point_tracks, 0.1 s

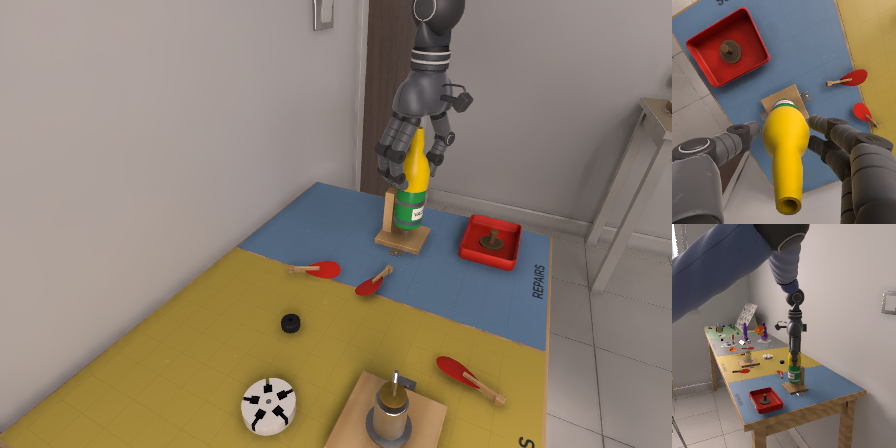R 144 -96 694, -2 84 54, -82 29 -48, 61, tips 0 -42 176, 15 41 178, -15 41 178. Base. Camera 436, 1 -84 -54
0: (422.5, 104.4, 0.630)
1: (428.8, 165.8, 0.714)
2: (396.9, 175.7, 0.675)
3: (0.000, -0.042, 0.176)
4: (0.015, 0.041, 0.178)
5: (-0.015, 0.041, 0.178)
base: (0.000, 0.000, 0.000)

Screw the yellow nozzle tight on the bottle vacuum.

0: (422.7, 104.4, 0.629)
1: (430.0, 165.4, 0.715)
2: (395.7, 176.1, 0.673)
3: (0.000, -0.045, 0.176)
4: (0.015, 0.044, 0.178)
5: (-0.015, 0.044, 0.178)
